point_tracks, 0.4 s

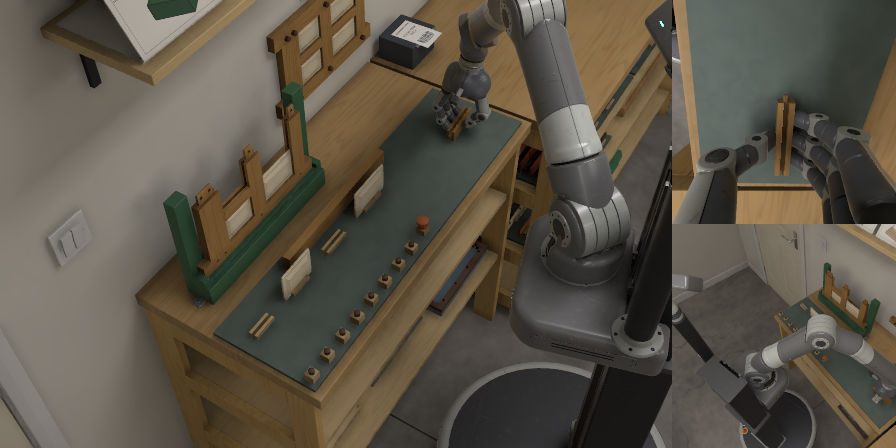R 307 -261 2168, -4 63 78, -87 -40 28, 14, tips 0 -20 176, 30 17 178, 0 17 178, -30 17 178. Base. Camera 1505, -5 -66 -75
0: (466.3, 81.6, 2.074)
1: (464.8, 120.5, 2.163)
2: (452.4, 115.4, 2.172)
3: (0.000, -0.020, 0.176)
4: (0.030, 0.017, 0.178)
5: (0.000, 0.017, 0.178)
6: (-0.030, 0.017, 0.178)
base: (0.000, 0.000, 0.000)

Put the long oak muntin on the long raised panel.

0: (456.8, 68.1, 2.017)
1: (453.0, 107.6, 2.107)
2: (445.5, 104.5, 2.113)
3: (0.000, 0.002, 0.165)
4: (0.030, 0.006, 0.174)
5: (0.000, 0.004, 0.174)
6: (-0.030, 0.005, 0.174)
